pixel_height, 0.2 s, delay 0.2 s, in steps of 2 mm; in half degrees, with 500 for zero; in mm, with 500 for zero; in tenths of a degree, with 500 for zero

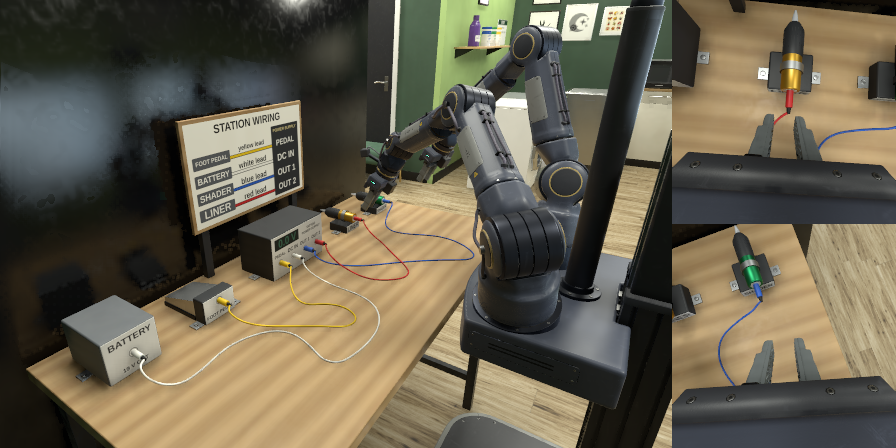R 296 424 1391, -31 88 36, 76 0 65, 24. L 98 470 1255, -38 89 26, 57 0 82, 24. Base. Camera 1398, 0 39 92, 100 1 0

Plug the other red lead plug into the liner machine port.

R423176487500500500500 L376195488499500500526 B500500500
